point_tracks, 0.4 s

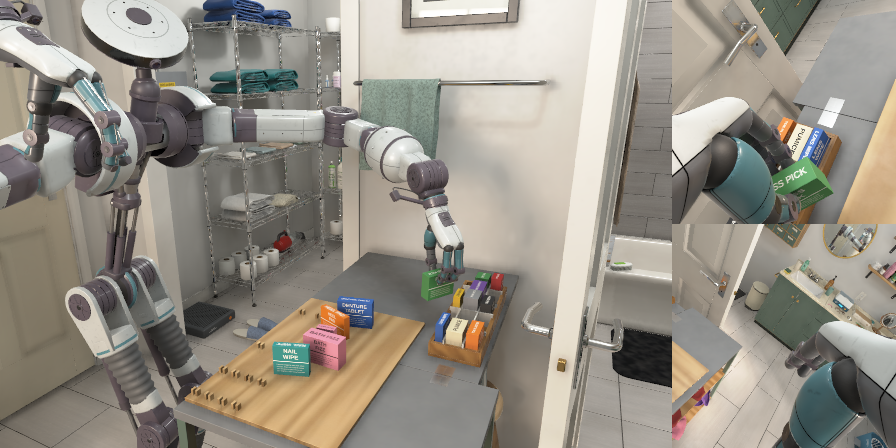R -352 -96 667, 2 95 30, 95 8 -31, 119, tips 21 -14 152, 30 130 154, 6 130 155. L 265 126 1273, -3 90 43, -48 -39 79, 24, tips 21 -34 153, 34 -78 155, 9 -78 154. Base. Camera 1490, -1 -96 -29
0: (56.9, 57.1, 0.631)
1: (33.7, 149.5, 0.688)
2: (115.2, 153.2, 0.645)
3: (0.021, -0.014, 0.152)
4: (0.030, 0.130, 0.154)
5: (0.006, 0.130, 0.155)
10: (444.1, 230.0, 1.221)
11: (432.9, 268.0, 1.290)
12: (443.8, 276.0, 1.255)
13: (0.021, -0.034, 0.153)
14: (0.034, -0.078, 0.155)
15: (0.009, -0.078, 0.154)
base: (0.000, 0.000, 0.000)

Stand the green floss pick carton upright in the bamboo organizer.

0: (56.7, 57.6, 0.631)
1: (33.5, 149.8, 0.688)
2: (115.0, 153.7, 0.645)
10: (469.5, 224.5, 1.262)
11: (457.2, 263.3, 1.323)
12: (466.7, 267.5, 1.305)
13: (0.023, -0.049, 0.149)
14: (0.033, -0.070, 0.152)
15: (0.009, -0.071, 0.151)
